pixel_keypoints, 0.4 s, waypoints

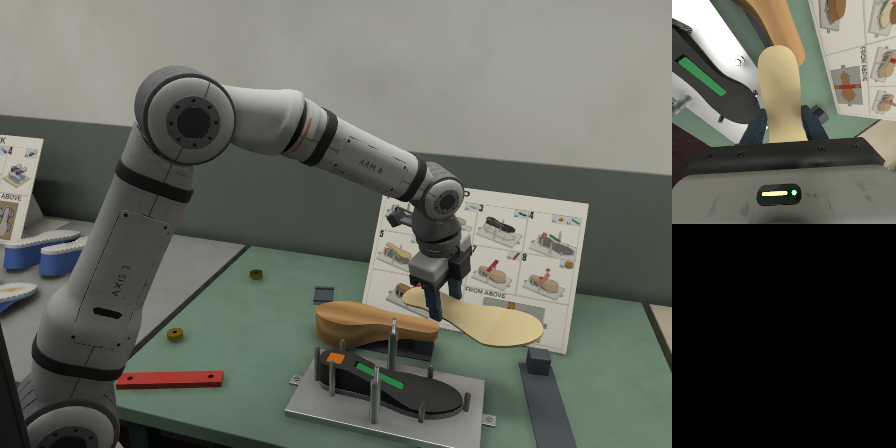R 185 133 924, 19 81 55, 66 -52 54, 49. Base. Camera 631, 2 -93 -38

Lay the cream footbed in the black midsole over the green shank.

R564555478537661458551632478
